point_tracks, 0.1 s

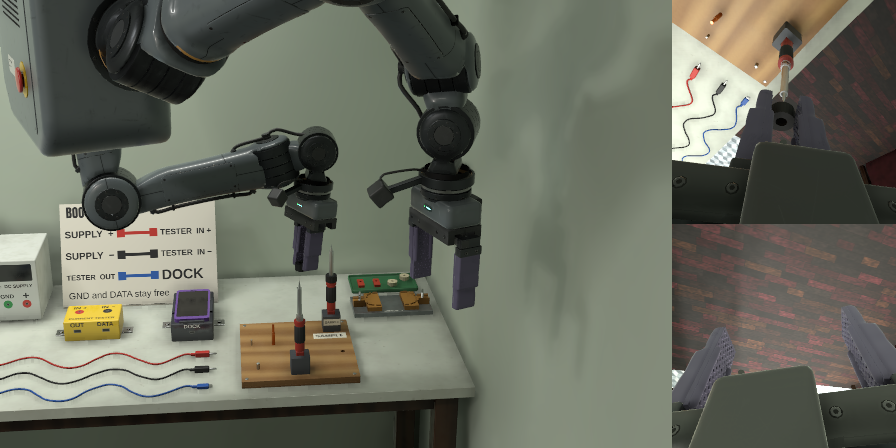R 137 76 1290, 0 93 36, 44 33 -84, 94. L -55 66 1801, -11 95 30, 58 30 -75, 21. Base. Camera 948, 0 -93 -36
0: (444.6, 194.5, 1.246)
1: (418.0, 265.8, 1.337)
2: (464.7, 299.1, 1.242)
10: (311.3, 196.2, 1.765)
11: (311.1, 263.5, 1.786)
12: (298.4, 256.1, 1.817)
base: (0.000, 0.000, 0.000)

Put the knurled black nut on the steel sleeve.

10: (310.7, 196.7, 1.766)
11: (307.1, 262.1, 1.794)
12: (300.9, 258.5, 1.809)
